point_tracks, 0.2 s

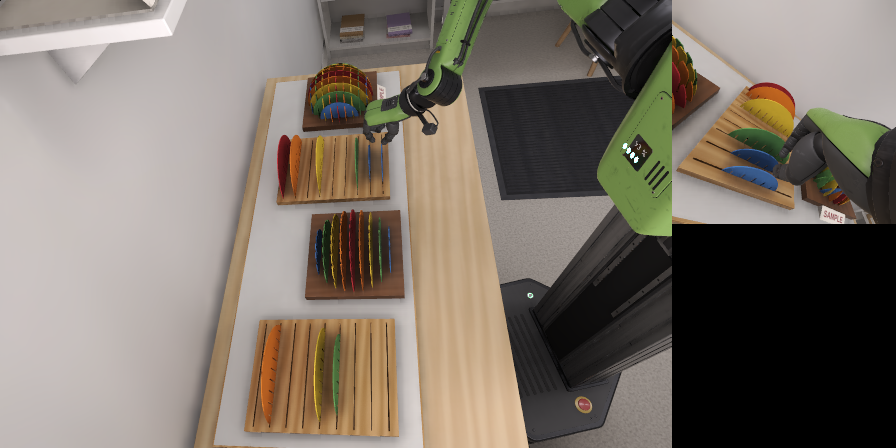R 103 -207 984, 1 38 92, -98 -19 9, 5, tips 15 33 124, 15 61 125, 7 44 74, -10 40 66. Base. Camera 843, -15 -52 -84
0: (381.8, 106.4, 0.873)
1: (382.3, 139.2, 0.983)
2: (372.3, 137.5, 0.985)
3: (0.015, 0.033, 0.124)
4: (0.015, 0.061, 0.125)
5: (0.007, 0.044, 0.074)
6: (-0.010, 0.040, 0.066)
base: (0.000, 0.000, 0.000)

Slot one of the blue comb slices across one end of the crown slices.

0: (381.7, 108.3, 0.885)
1: (383.1, 141.7, 0.993)
2: (373.4, 140.3, 0.996)
5: (0.007, 0.043, 0.074)
